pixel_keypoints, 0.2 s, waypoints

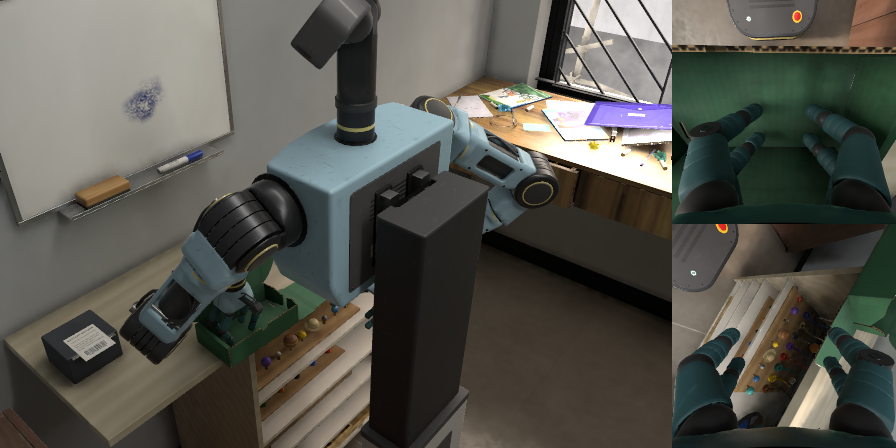R 41 206 1535, -64 64 43, -77 -54 -34, 92, tips 19 -54 131, 19 54 131, -19 54 131, -19 -54 131. L -231 241 1452, -3 82 57, -69 40 -61, 44, tips 19 30 131, 19 -30 131, -19 -30 131, -19 30 131. Base. Camera 1865, 0 -84 -55

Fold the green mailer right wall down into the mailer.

R547608514529664513498630516t500500500i500499500m500499500r500501500 L397600502388670501411646504t500502501i500493502m500500500r500500500 B500500500
